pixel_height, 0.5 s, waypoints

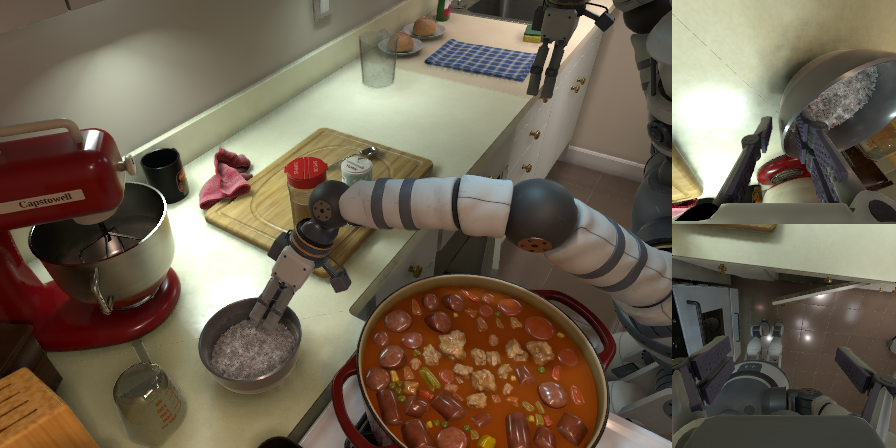R 395 439 930, 0 100 0, 49 0 87, 120. L -137 636 542, -49 87 -8, -31 -26 -91, 30. Camera 687, -3 64 76, 100 5 0

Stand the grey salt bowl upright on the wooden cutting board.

L269309048500500500470
